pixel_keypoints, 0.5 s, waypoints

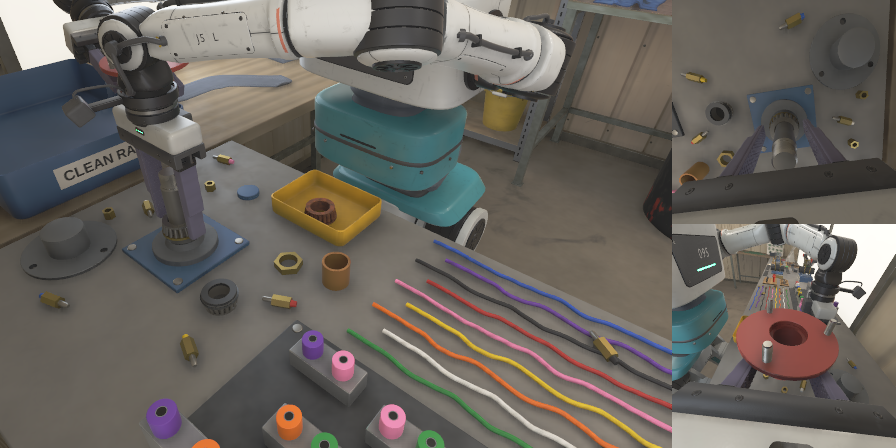R -299 -216 740, 63 75 -20, -70 44 -57, 71. L -235 -9 673, -2 79 62, -78 -40 48, 70. Base. Camera 1326, 2 -79 -62

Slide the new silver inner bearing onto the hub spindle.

R281229498342292494296312501 L310285402312397416352430411 B500500500
